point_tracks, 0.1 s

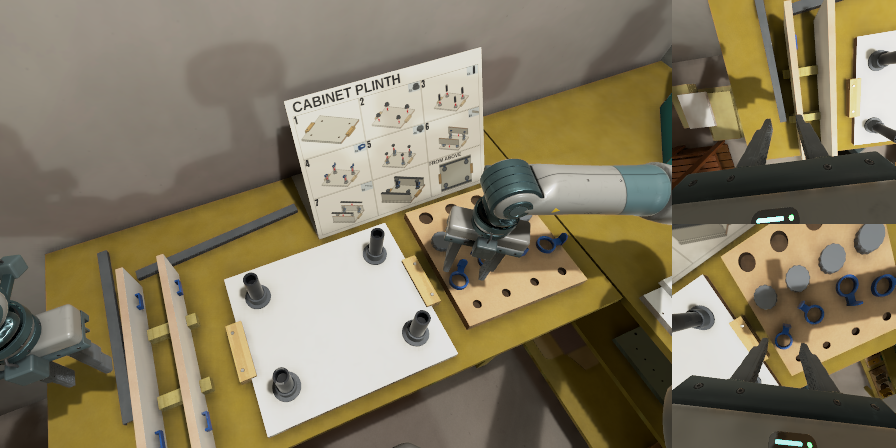R 257 88 813, 1 54 84, 96 22 -16, 58. L -385 226 631, 1 54 84, 93 -32 19, 44. Base. Camera 817, -1 -54 -84
0: (481.7, 236.7, 0.712)
1: (444.5, 262.7, 0.819)
2: (484.3, 272.1, 0.807)
10: (36.8, 347.8, 0.530)
11: (107.0, 361.5, 0.637)
12: (63.5, 377.7, 0.625)
base: (0.000, 0.000, 0.000)

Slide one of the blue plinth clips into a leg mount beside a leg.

0: (479.5, 240.9, 0.722)
1: (443.1, 266.1, 0.829)
2: (482.4, 275.5, 0.817)
10: (36.9, 347.7, 0.530)
11: (107.1, 361.4, 0.637)
12: (63.6, 377.7, 0.625)
